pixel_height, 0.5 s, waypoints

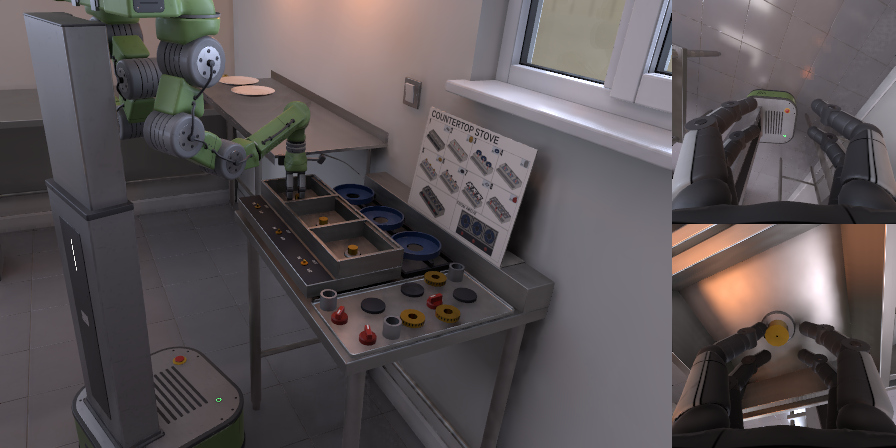R -94 661 1570, 0 100 0, 13 0 -99, 35, tips 19 -26 147, 18 25 146, -18 24 147, -18 -24 146. L -753 608 1735, 0 100 0, 69 0 73, 60, tips 18 38 147, 18 -38 146, -18 -38 146, -18 38 146. Base. Camera 728, 2 43 90, 100 -5 0

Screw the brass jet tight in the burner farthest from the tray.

R293195068500445500498t500502499i500500500m500501500r500499500 L100152121500500500501t500500500i500499501m500499501r500501501 B500500500
